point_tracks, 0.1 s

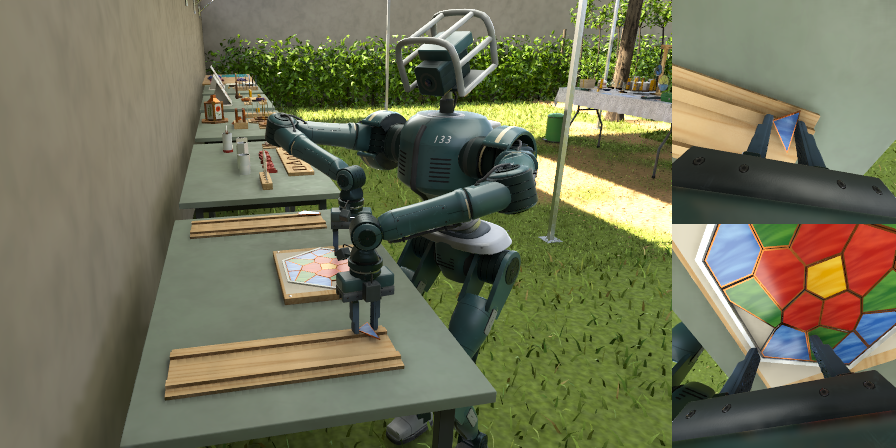R 42 75 1468, 1 94 34, -100 1 -1, 70. L 60 212 1105, 1 94 34, 95 -11 29, 31. Base. Camera 1400, -1 -94 -34
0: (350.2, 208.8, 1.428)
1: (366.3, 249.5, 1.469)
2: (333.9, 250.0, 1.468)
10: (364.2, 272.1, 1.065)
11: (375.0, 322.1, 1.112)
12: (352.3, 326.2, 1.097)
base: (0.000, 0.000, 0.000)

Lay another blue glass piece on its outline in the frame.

0: (349.8, 206.3, 1.426)
1: (366.0, 247.1, 1.467)
2: (333.6, 247.5, 1.466)
10: (364.3, 268.5, 1.063)
11: (372.9, 319.1, 1.109)
12: (354.6, 322.4, 1.097)
